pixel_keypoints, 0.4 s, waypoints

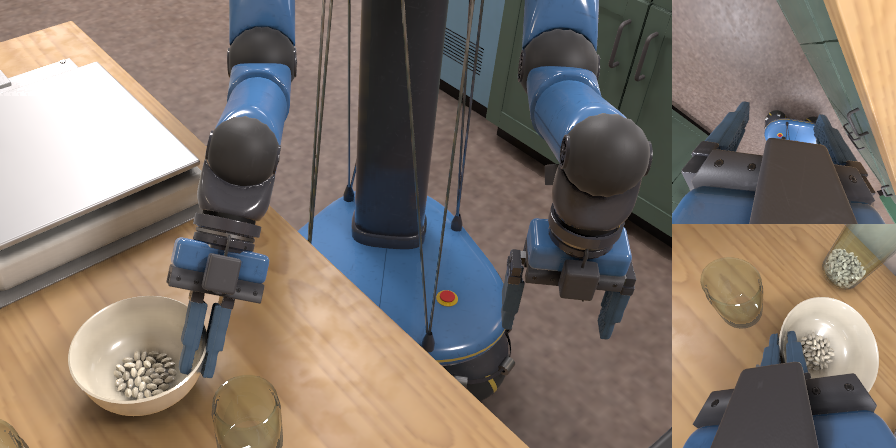R -143 143 813, -21 98 -5, -94 -21 -26, 12. L 241 103 861, -1 74 67, -99 -9 9, 94. Camera 1557, 1 -74 -67

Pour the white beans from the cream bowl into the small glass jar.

R387527494372699492353695496 L741520500
